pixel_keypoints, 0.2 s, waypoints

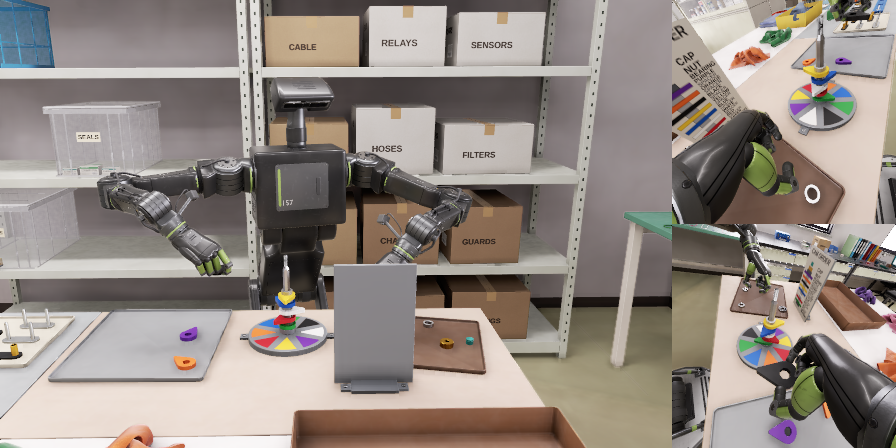R -298 125 1359, 21 81 54, 84 13 -53, 23, tips 17 21 106, 17 73 107, 6 45 64, -10 43 57, -22 42 52. L 80 190 1381, -29 83 48, 63 -21 75, 23, tips 17 -21 107, 17 -73 107, 6 -43 74, -10 -40 66, -21 -40 59. Base. Camera 642, 0 -96 -26

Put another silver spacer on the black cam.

R379503494393560490400562494t500504499i500495498m500500499r500500500l500500500 L562560506554611509540619509t500500500m500500500r500500500l500500500 B500500500
